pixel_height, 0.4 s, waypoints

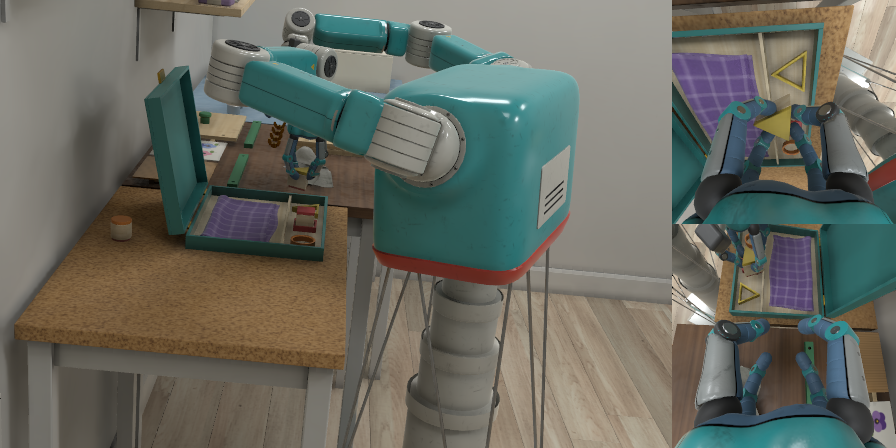R -73 459 1981, -9 70 -71, -76 41 50, 46, tips 0 -30 123, 29 0 123, 0 30 123, -30 0 123. L -10 536 1794, 0 100 -2, 75 1 66, 23, tips 0 15 121, 20 0 122, 0 -21 123, -15 0 121. Base. Camera 634, 3 33 94, 100 -10 0

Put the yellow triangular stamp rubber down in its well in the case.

R279108175t500500500i500500499m500500500r499500500 L313186063501495500485t501496498i475494485m505525485r507494496 B500500500
